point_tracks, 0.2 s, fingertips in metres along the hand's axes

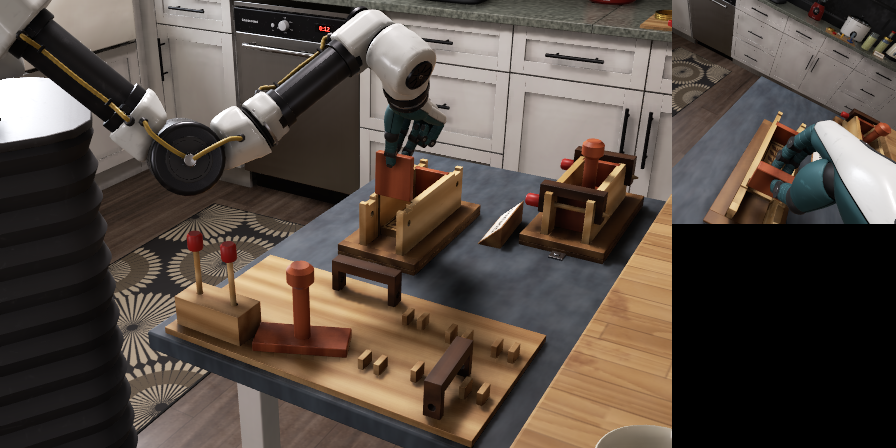R 93 -106 1302, -20 81 55, 53 -38 76, 7, tips 15 35 124, 24 57 125, 6 57 125, -10 43 56, -22 42 51. Base. Camera 638, -1 -90 -43
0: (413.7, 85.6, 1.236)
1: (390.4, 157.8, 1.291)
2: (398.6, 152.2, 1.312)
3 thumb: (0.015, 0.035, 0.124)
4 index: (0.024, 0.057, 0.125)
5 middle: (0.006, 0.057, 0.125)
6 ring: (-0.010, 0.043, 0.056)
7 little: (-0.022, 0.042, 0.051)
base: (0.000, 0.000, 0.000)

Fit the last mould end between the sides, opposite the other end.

0: (413.8, 88.3, 1.238)
1: (391.9, 159.5, 1.296)
2: (398.0, 155.4, 1.311)
3 thumb: (0.017, 0.050, 0.119)
4 index: (0.022, 0.050, 0.123)
5 middle: (0.006, 0.051, 0.122)
7 little: (-0.021, 0.041, 0.051)
